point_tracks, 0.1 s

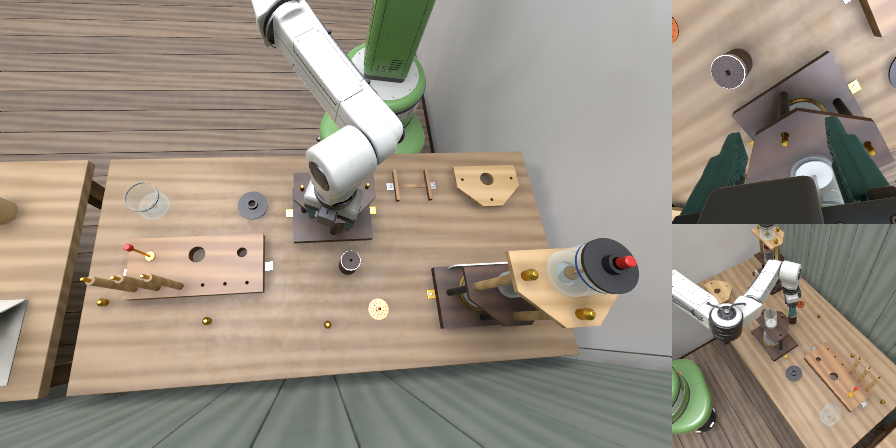R -10 -14 622, -7 31 95, -94 -33 4, 68. Base. Camera 1541, 7 -31 -95
0: (333.7, 192.8, 0.508)
1: (350.1, 223.4, 0.620)
2: (310.2, 209.2, 0.624)
base: (0.000, 0.000, 0.000)

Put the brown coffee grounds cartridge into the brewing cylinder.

0: (344.4, 219.3, 0.541)
1: (358.2, 243.0, 0.654)
2: (319.6, 231.5, 0.656)
